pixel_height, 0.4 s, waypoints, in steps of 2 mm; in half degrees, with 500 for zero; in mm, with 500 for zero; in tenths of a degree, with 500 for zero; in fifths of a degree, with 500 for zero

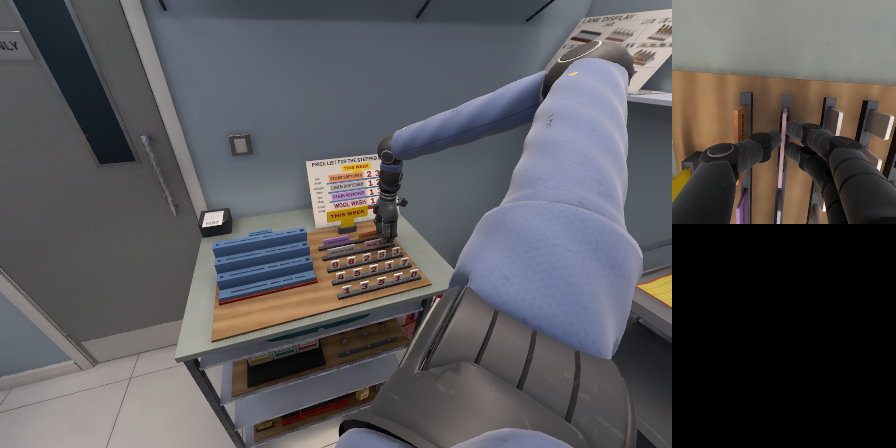R 180 603 806, 0 100 2, 30 2 -95, 2, tips 0 -14 177, 15 11 179, -15 11 179. Base. Head -51 33. Camera 1516, 0 56 83, 100 0 0

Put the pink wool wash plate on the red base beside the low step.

R382236459500500500498t500527485i500481489m500481489 B500500500
